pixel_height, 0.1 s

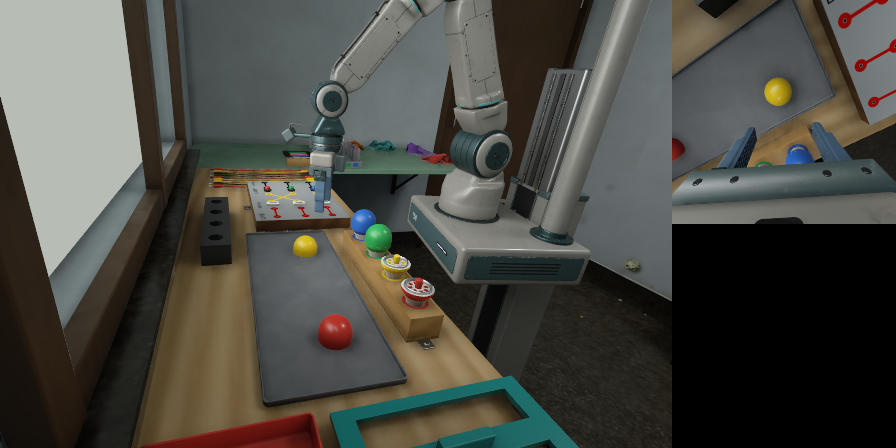R -8 270 780, 1 100 0, 16 0 99, 74. Camera 408, 3 39 92, 100 -8 0

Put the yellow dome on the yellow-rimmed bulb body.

R308215100500500501500
